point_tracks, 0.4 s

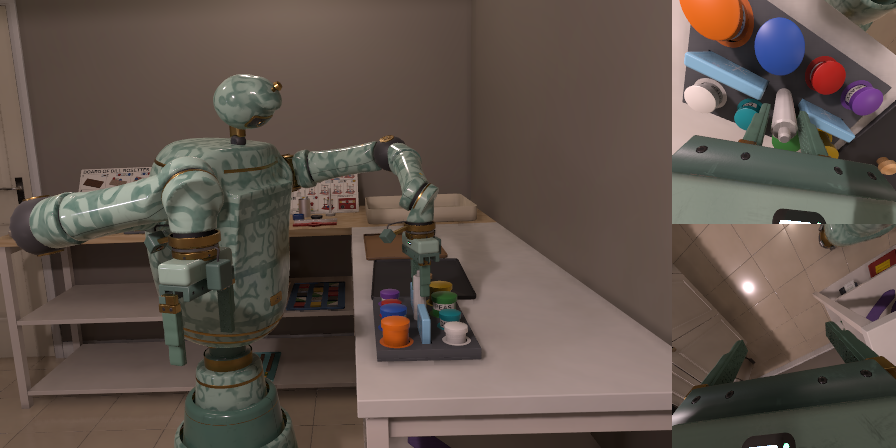R -185 161 790, 5 98 18, 36 -18 92, 110. L 192 145 1275, 5 98 19, -22 -18 96, 38. Base. Camera 490, -4 -98 -19
0: (195.4, 254.5, 0.768)
1: (174.6, 356.4, 0.730)
2: (227.9, 321.8, 0.849)
10: (418.8, 235.3, 1.252)
11: (415.2, 283.4, 1.303)
12: (424.6, 290.8, 1.247)
base: (0.000, 0.000, 0.000)

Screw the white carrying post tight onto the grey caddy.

0: (195.5, 254.3, 0.769)
1: (174.7, 356.1, 0.731)
2: (228.0, 321.6, 0.850)
10: (418.8, 235.5, 1.252)
11: (417.8, 285.7, 1.286)
12: (421.6, 288.7, 1.264)
